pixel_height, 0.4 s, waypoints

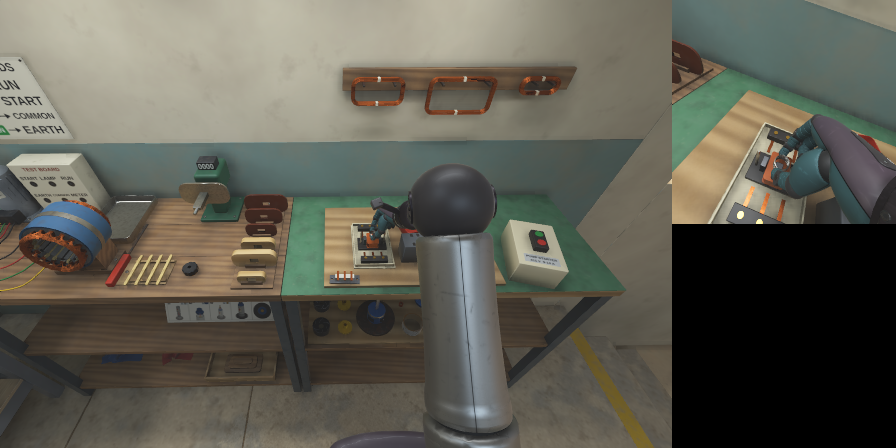R 114 658 651, -37 93 0, -1 -1 100, 8, tips 15 31 124, 15 63 125, 7 45 63, -10 42 56, -22 42 51. Camera 730, 0 69 72, 100 0 0

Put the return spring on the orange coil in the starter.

R372234063499498500492t501511497i502489497m500500500r500500500l501499501
